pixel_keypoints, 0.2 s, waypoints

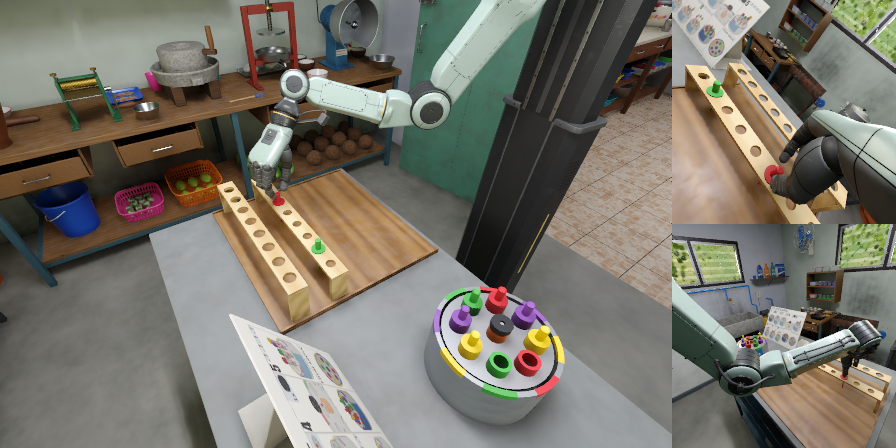R -155 -91 900, 2 76 65, -58 54 -62, 11, tips 19 35 148, 21 77 150, 8 52 90, -13 48 80. Camera 648, 0 -76 -65

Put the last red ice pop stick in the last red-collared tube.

R436393509444449505439456511t500506500i501492500m500500500r500500500
